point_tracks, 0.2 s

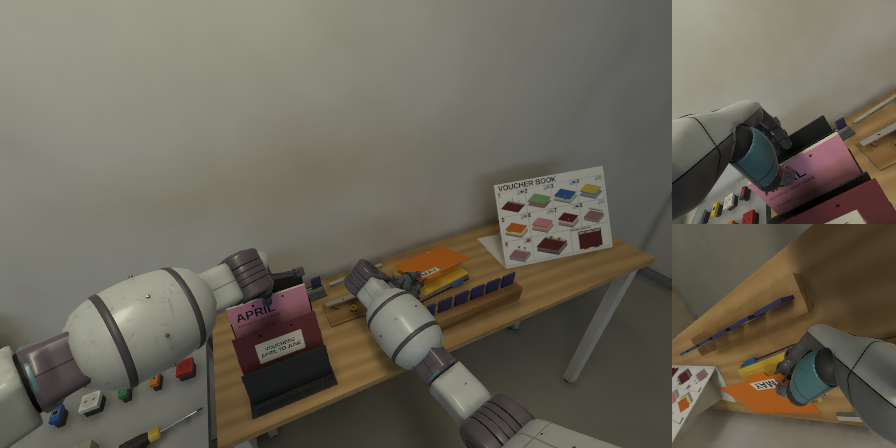R 262 176 1027, 68 -37 63, 20 92 33, 0, tips 22 48 153, 34 64 154, 10 65 154. L -183 174 819, 2 72 70, 36 65 -67, 31, tips 21 -32 153, 34 -83 154, 9 -83 154. Base. Camera 822, -10 -83 -55
0: (395.0, 296.4, 0.951)
1: (415.5, 274.6, 1.023)
2: (416.2, 279.9, 1.030)
3: (0.022, 0.048, 0.153)
4: (0.034, 0.064, 0.154)
5: (0.010, 0.065, 0.154)
10: (254.7, 261.1, 0.735)
11: (266.1, 298.4, 0.802)
12: (261.9, 282.7, 0.836)
13: (0.021, -0.032, 0.153)
14: (0.034, -0.083, 0.154)
15: (0.009, -0.083, 0.154)
base: (0.000, 0.000, 0.000)

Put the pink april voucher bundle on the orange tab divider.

0: (394.9, 296.6, 0.951)
1: (415.4, 274.7, 1.023)
2: (416.1, 280.0, 1.030)
3: (0.025, 0.075, 0.141)
4: (0.030, 0.049, 0.148)
5: (0.008, 0.053, 0.147)
10: (256.1, 265.2, 0.747)
11: (267.0, 300.4, 0.816)
12: (263.3, 287.0, 0.846)
13: (0.021, -0.035, 0.153)
14: (0.034, -0.079, 0.154)
15: (0.009, -0.079, 0.154)
